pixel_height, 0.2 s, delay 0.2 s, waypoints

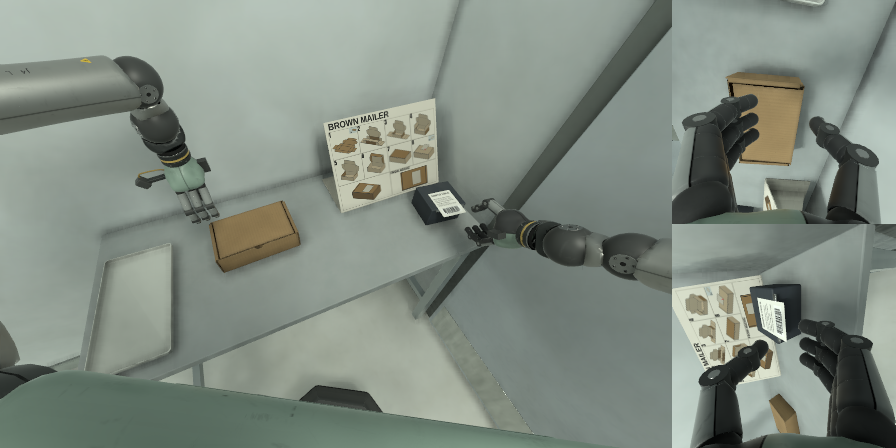R 383 536 445, -20 61 77, 17 80 -58, 36, tips 0 -28 145, 23 25 146, 0 26 146, -23 26 147. L -346 495 459, 0 100 0, -42 0 91, 59, tips 0 39 145, 23 -38 147, 0 -38 146, -23 -37 146. Base. Camera 664, 0 78 63, 100 0 0

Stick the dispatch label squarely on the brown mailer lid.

R463220083522499506501t500500500i500501500m500501500r500500500 L203204169500500500501t500501500i500499500m500500500r500500500 B500500500
